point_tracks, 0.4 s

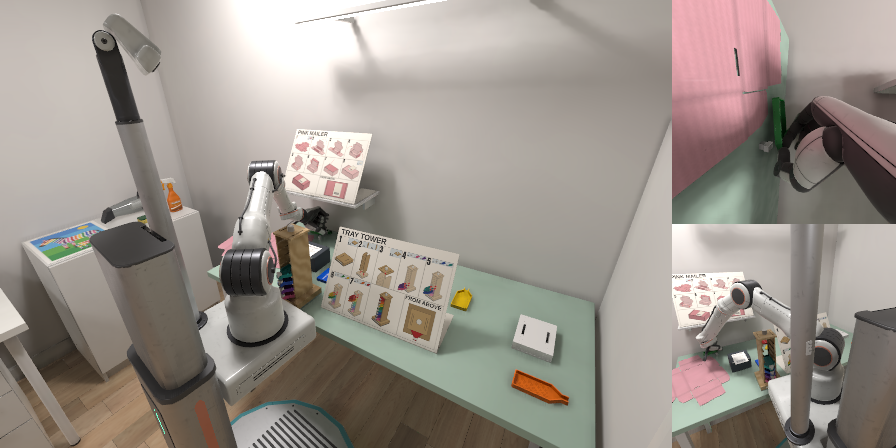R -43 45 1653, 77 56 31, -6 -42 91, 0, tips 24 56 154, 26 76 156, 9 61 100, -14 57 89, -30 56 80. Base. Camera 1561, -5 -91 -42
0: (308.6, 218.5, 1.615)
1: (326.9, 232.4, 1.644)
2: (326.7, 230.7, 1.662)
3: (0.024, 0.056, 0.154)
4: (0.026, 0.076, 0.156)
5: (0.009, 0.061, 0.100)
6: (-0.014, 0.057, 0.089)
7: (-0.030, 0.056, 0.080)
base: (0.000, 0.000, 0.000)

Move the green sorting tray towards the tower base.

0: (298.6, 216.4, 1.577)
1: (317.5, 231.2, 1.601)
2: (317.7, 229.5, 1.619)
3: (0.025, 0.059, 0.153)
4: (0.027, 0.073, 0.155)
5: (0.009, 0.062, 0.093)
6: (-0.014, 0.058, 0.082)
7: (-0.029, 0.058, 0.075)
